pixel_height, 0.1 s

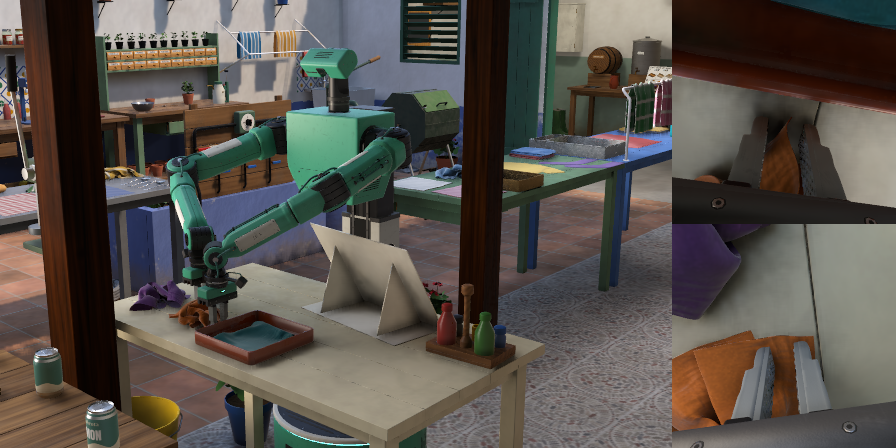R -420 874 2555, 0 100 0, 68 0 74, 17. L -345 875 2368, 1 100 0, -68 0 -74, 25. Base. Camera 887, 0 24 97, 100 1 0

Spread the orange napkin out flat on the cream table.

R202303010501500499499 L218325009500500499500 B500500500
